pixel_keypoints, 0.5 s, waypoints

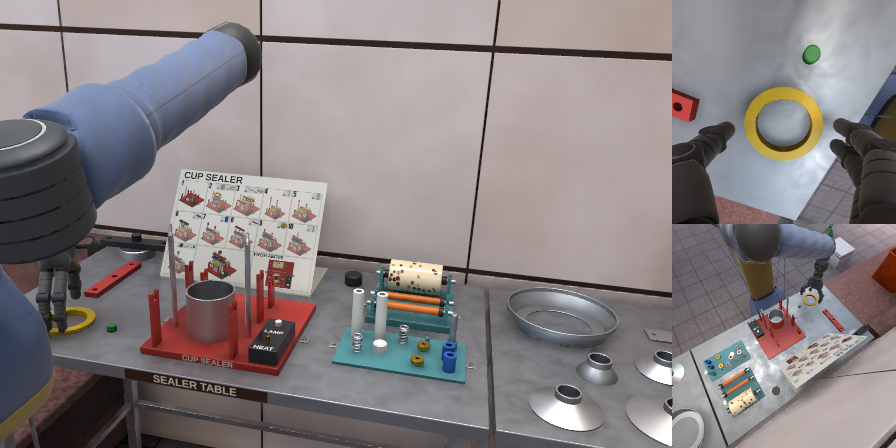R -601 183 1299, -4 95 32, 13 32 -94, 129, tips 0 -77 177, 15 74 178, -15 75 178. Base. Camera 659, 4 -95 -32

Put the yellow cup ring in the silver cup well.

R226561507242612508221661504t500499500i500500500m500500500 B500500499
